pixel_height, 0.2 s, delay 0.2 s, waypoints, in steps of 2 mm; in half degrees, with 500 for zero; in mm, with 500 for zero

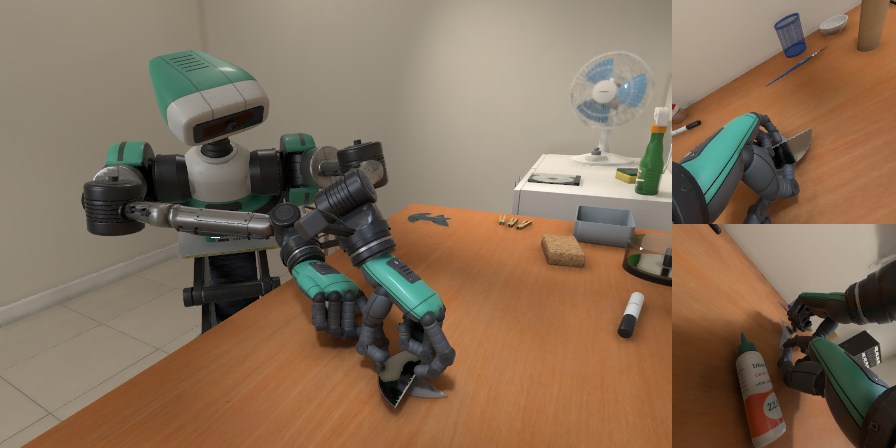R 3 341 487, 6 90 -43, 61 -38 -70, 0, tips 33 78 94, 29 111 121, 5 40 64, -10 37 59, -22 37 55. L 66 312 404, -12 98 -18, -85 -1 53, 22, tips 17 -21 107, 17 -72 107, 6 -43 68, -10 -42 60, -21 -40 54. Camera 1077, -1 30 95, 100 3 0

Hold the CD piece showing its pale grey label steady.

R345353367501501501500t500499501i501493503m500500501r500500500l500500501 L400374380500499501497t500498499i500503499m500500500r500500499l500500500
